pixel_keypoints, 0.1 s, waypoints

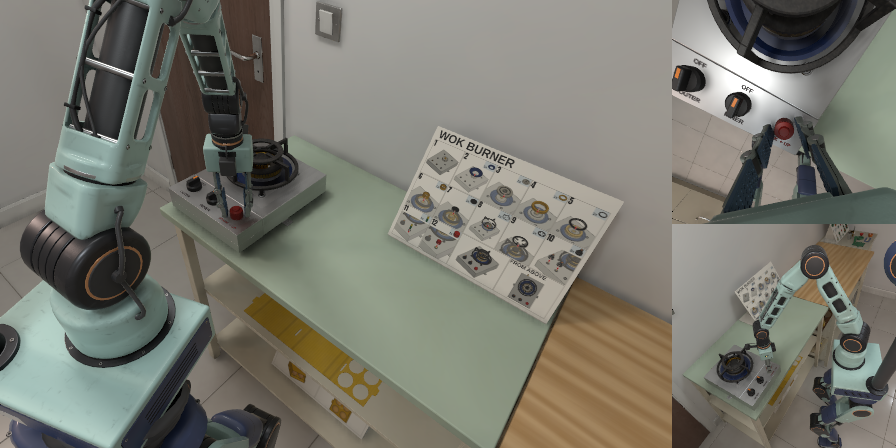R -238 -39 959, -8 73 68, 99 -1 13, 39. Base. Camera 739, 7 -73 -68

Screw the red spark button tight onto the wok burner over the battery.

R395412500391484483408465515 B500500500
